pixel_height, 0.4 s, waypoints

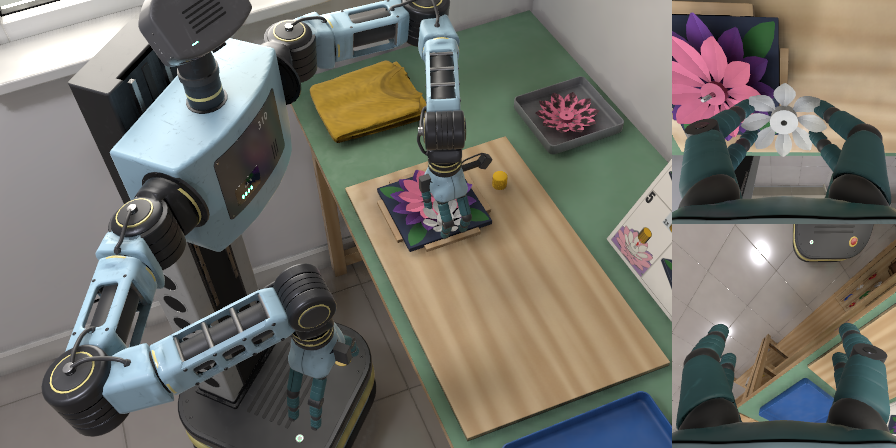R -129 1053 591, 0 100 0, 44 0 90, 112, tips 19 -66 131, 19 66 131, -19 66 131, -19 -66 131. L 90 1154 989, 1 100 -1, 33 -1 -94, 59, tips 19 38 131, 19 -37 132, -19 -38 131, -19 37 131. Base. Camera 1250, -8 76 65, 99 10 0

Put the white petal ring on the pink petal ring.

R323380197500500500500 L432180096501501501486t500494500i500511499m500511499r500489499 B500500500
